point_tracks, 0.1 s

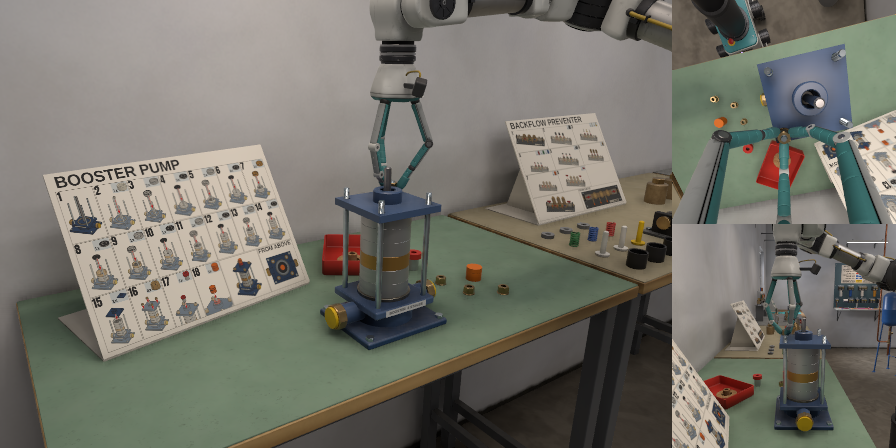R 98 -71 963, -1 95 31, -99 -6 16, 14, tips 0 -13 198, 11 8 198, -11 7 198. Camera 458, 1 -95 -31
0: (394.0, 113.3, 0.926)
1: (400.6, 183.0, 0.960)
2: (381.5, 182.1, 0.965)
3: (0.000, -0.013, 0.198)
4: (0.011, 0.008, 0.198)
5: (-0.011, 0.007, 0.198)

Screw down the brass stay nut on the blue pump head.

0: (394.2, 112.7, 0.925)
1: (395.6, 183.0, 0.955)
2: (387.0, 181.0, 0.969)
3: (0.000, 0.003, 0.192)
4: (-0.008, -0.005, 0.189)
5: (0.008, -0.006, 0.189)
